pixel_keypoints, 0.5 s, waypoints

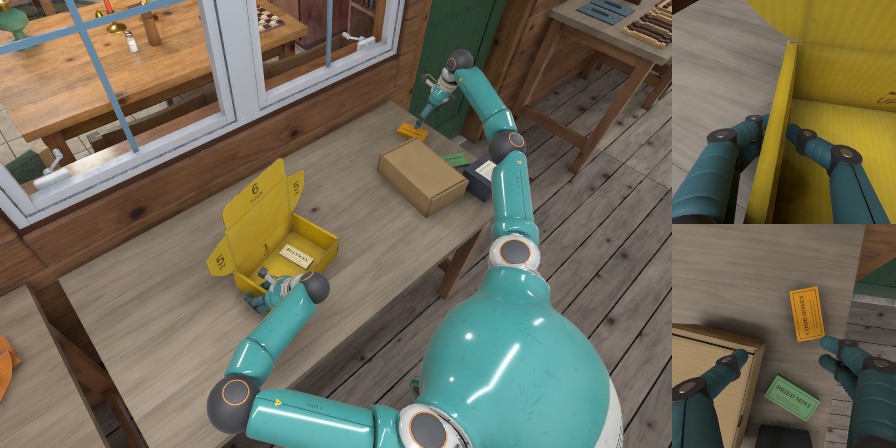R 302 -359 1403, -24 46 85, 61 -61 50, 79, tips 0 -49 145, 12 47 147, -12 47 146. L -210 184 1092, -69 18 70, 44 -67 60, 5, tips 0 9 143, 12 -12 146, -12 -13 146. Base. Camera 1006, 4 -62 -79

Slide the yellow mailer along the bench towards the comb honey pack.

R604302499579352497596329501t500500500i500500500m500500500 L447599500421599497418607502t500492497i500506498m500511496 B500446525
